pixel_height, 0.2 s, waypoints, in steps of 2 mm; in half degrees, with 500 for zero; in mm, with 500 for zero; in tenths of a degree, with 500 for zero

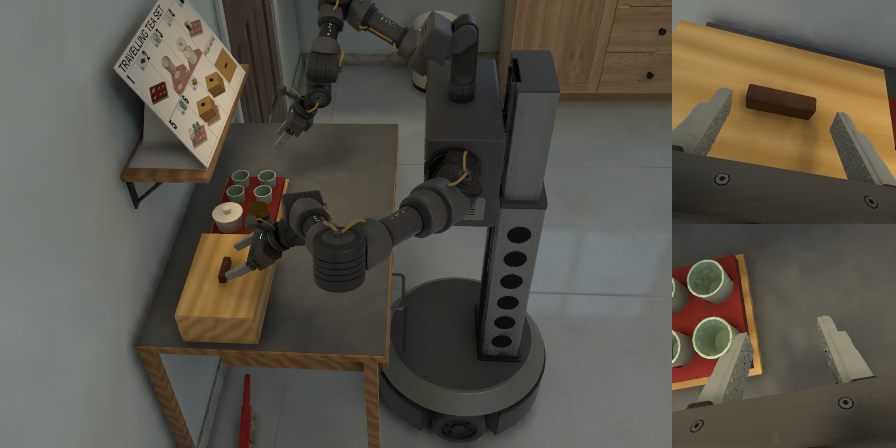R -239 1199 1672, -62 78 6, 9 0 100, 57. L -313 1179 1158, -82 57 8, 10 0 100, 86. Base. Camera 2083, -4 68 73, 100 6 0

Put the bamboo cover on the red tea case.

R285124448500500503500 L234260450500500499500 B500500501
